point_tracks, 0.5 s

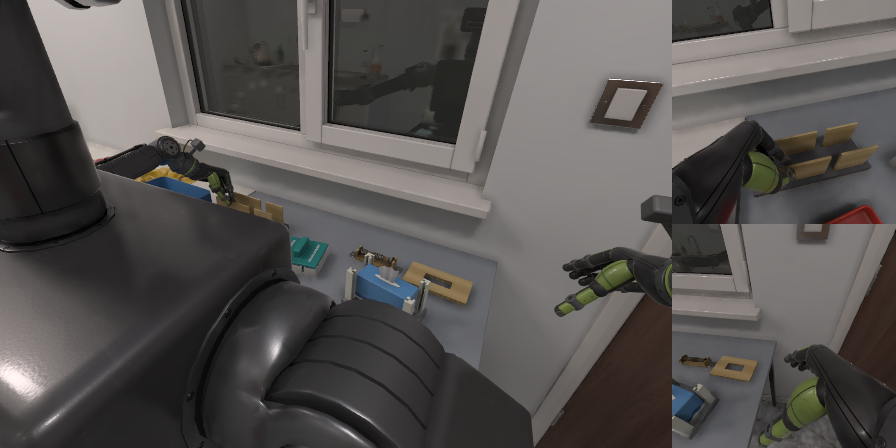R 367 100 505, -47 50 73, 62 -40 68, 96, tips 15 -12 123, 21 106 124, 4 106 125, -13 107 122, -28 104 102. L -320 -73 974, 42 86 28, -36 44 -82, 0, tips 15 -36 125, 17 -51 125, 6 -44 71, -10 -41 62, -21 -40 57. Base. Camera 541, 3 -85 -52
0: (659.8, 253.9, 0.418)
1: (562.7, 307.9, 0.465)
2: (572.0, 268.3, 0.544)
3: (0.015, -0.012, 0.123)
4: (0.021, 0.106, 0.124)
5: (0.004, 0.106, 0.125)
6: (-0.013, 0.107, 0.122)
7: (-0.028, 0.104, 0.102)
10: (209.1, 162.8, 0.941)
11: (227.8, 200.2, 0.966)
12: (232.0, 197.7, 0.982)
13: (0.015, -0.036, 0.125)
14: (0.017, -0.051, 0.125)
15: (0.006, -0.044, 0.071)
16: (-0.010, -0.041, 0.062)
17: (-0.021, -0.040, 0.057)
base: (0.000, 0.000, 0.000)

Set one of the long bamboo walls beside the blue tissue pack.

0: (660.0, 254.1, 0.417)
1: (562.8, 307.9, 0.465)
2: (572.1, 268.4, 0.544)
10: (204.3, 129.9, 0.891)
11: (223.8, 170.5, 0.916)
12: (228.4, 168.4, 0.932)
13: (0.015, -0.041, 0.124)
14: (0.017, -0.050, 0.125)
